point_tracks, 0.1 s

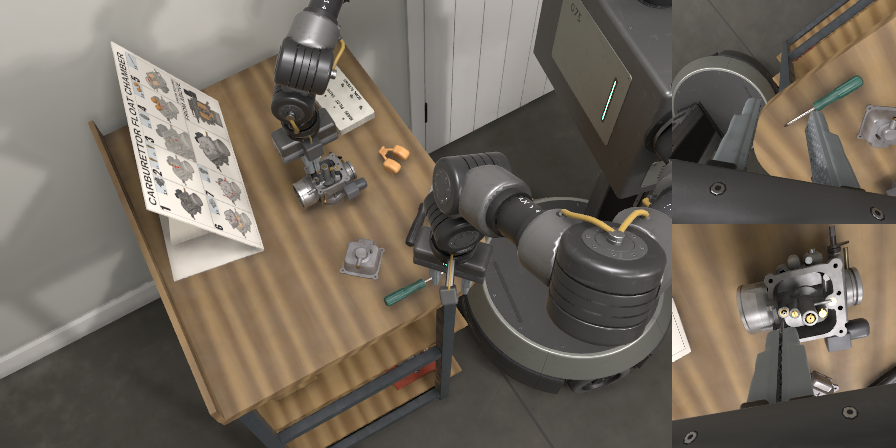R -46 -114 1322, 12 48 87, 88 -45 13, 1. L 188 94 1114, 12 50 86, -92 -27 29, 38. Base. Camera 1989, -12 -49 -86
0: (301.7, 126.8, 1.218)
1: (306.7, 166.6, 1.320)
2: (316.2, 161.8, 1.323)
10: (451.9, 246.2, 1.011)
11: (433.0, 275.1, 1.122)
12: (467.4, 285.7, 1.105)
base: (0.000, 0.000, 0.000)

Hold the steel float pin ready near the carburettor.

0: (300.8, 124.0, 1.210)
1: (306.2, 164.1, 1.313)
2: (315.3, 159.5, 1.316)
10: (451.9, 246.1, 1.011)
11: (433.0, 275.1, 1.122)
12: (467.4, 285.6, 1.105)
